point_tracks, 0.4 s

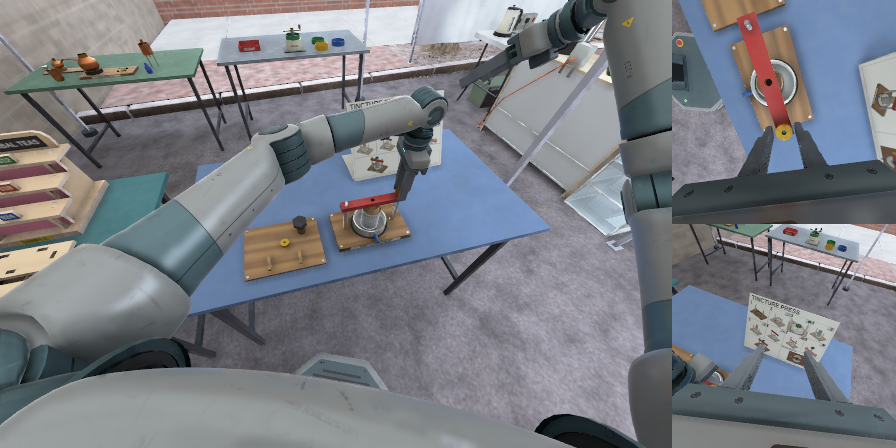R 367 -382 588, -35 -6 93, 87 -40 30, 71. L 203 -104 709, 0 61 80, -8 -79 60, 39. Base. Camera 662, 0 -61 -80
0: (528.0, 46.3, 0.476)
1: (463.0, 80.9, 0.574)
2: (486.5, 73.9, 0.602)
10: (409.1, 158.5, 0.614)
11: (396.8, 183.8, 0.727)
12: (401.6, 197.0, 0.691)
base: (0.000, 0.000, 0.000)

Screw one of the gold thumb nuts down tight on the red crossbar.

0: (527.8, 46.3, 0.476)
1: (462.9, 80.9, 0.574)
2: (486.4, 73.9, 0.602)
10: (409.0, 158.6, 0.614)
11: (397.4, 185.6, 0.722)
12: (400.7, 195.0, 0.697)
